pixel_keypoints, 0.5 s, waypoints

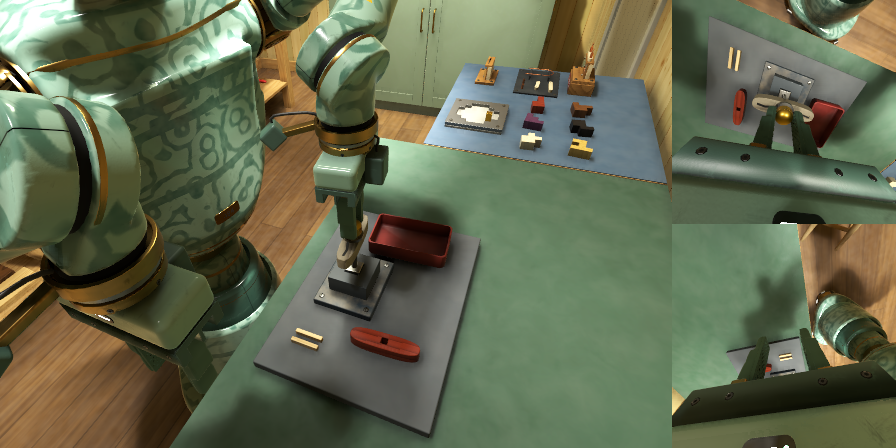R -139 124 358, 7 73 67, -91 -23 34, 44. L 21 -3 540, 7 74 67, 30 -66 69, 23. Base. Camera 1368, -6 -74 -67

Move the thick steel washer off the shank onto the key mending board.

R285574502371726501315688501 L509364483516478471512492500 B500500500
